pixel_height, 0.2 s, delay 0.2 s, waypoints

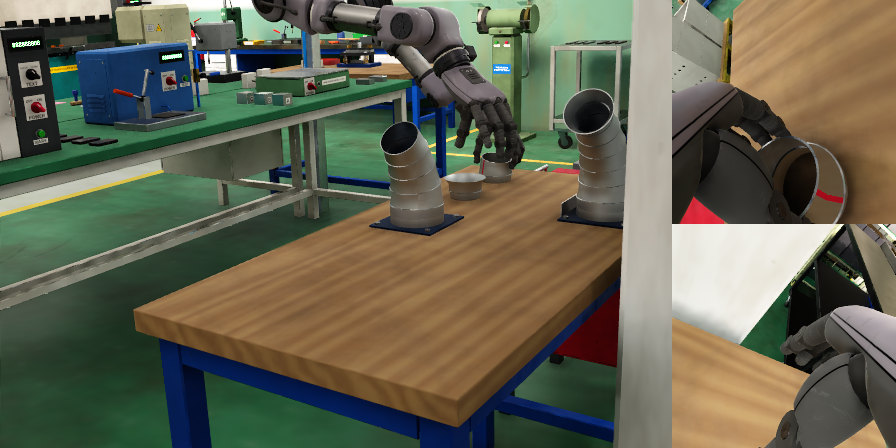R 242 270 1380, 0 100 0, 62 0 -78, 96, tips 15 -12 123, 26 105 124, 5 106 125, -16 106 122, -40 102 103. L 379 433 2005, -8 98 17, -95 -13 28, 73, tips 15 -1 125, 24 -89 125, 5 -91 125, -15 -89 122, -36 -86 110. Base. Camera 485, -1 28 96, 100 5 0

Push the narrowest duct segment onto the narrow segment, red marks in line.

R484144215 L495160052500501500482t500488500i499508500m500504500r500505500l501504500 B500500500
